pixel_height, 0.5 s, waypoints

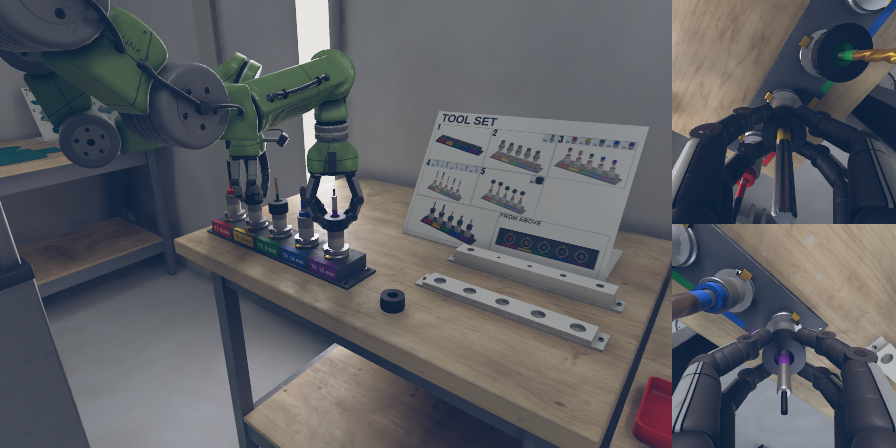R -13 308 785, 0 100 0, 100 0 0, 21, tips 19 -18 147, 18 19 148, -18 19 147, -18 -19 147. L -197 309 948, 0 100 0, -15 0 -99, 18, tips 19 17 146, 18 -17 146, -18 -17 145, -18 17 145. Base. Camera 425, -1 38 93, 100 4 0

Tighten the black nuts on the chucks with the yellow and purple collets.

R334216117500498500482t500508495i500485493m500487494r500513493 L253193117500500500486t499488494i500520491m500519492r500480492 B500500500
